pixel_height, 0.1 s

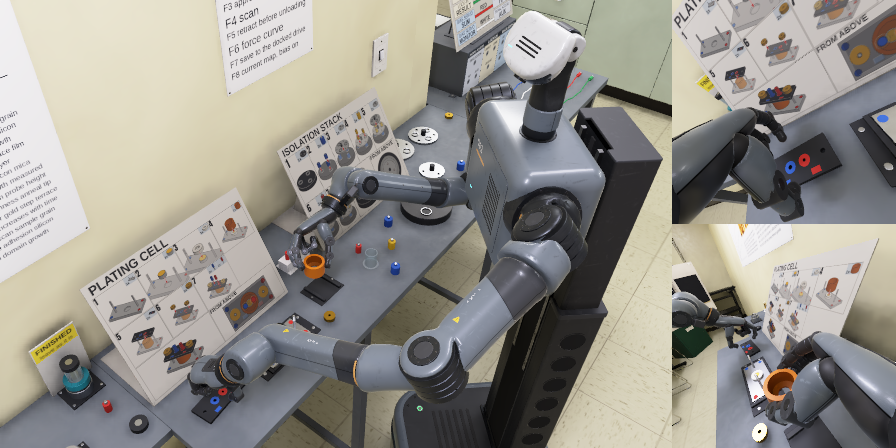R -49 1041 1029, 9 64 -76, -99 0 -11, 43, tips 17 15 124, 26 74 125, 6 76 124, -14 43 56. L -246 1129 739, -1 100 0, 90 1 -43, 38, tips 17 -9 115, 27 -84 116, 6 -44 74, -13 -40 67. Base. Camera 1167, 0 67 75, 100 0 0

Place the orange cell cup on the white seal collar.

R298275124500509500485t501514498i499493499m500493498r500500500 L216389038500500500499t500499499i500500500m500500500r500500500 B500500500
